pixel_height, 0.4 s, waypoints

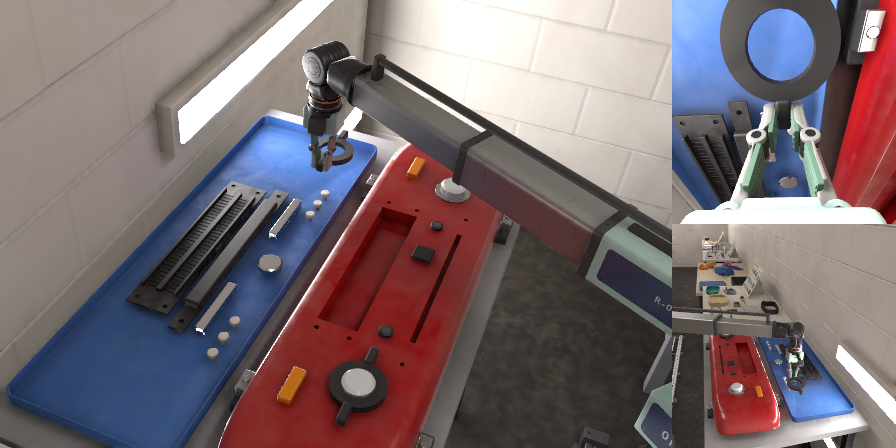R 25 924 1315, 0 100 -1, 93 -1 -38, 13. Base. Camera 1006, 4 64 77, 100 -6 0

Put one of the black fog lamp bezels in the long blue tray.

R286172022500500501487
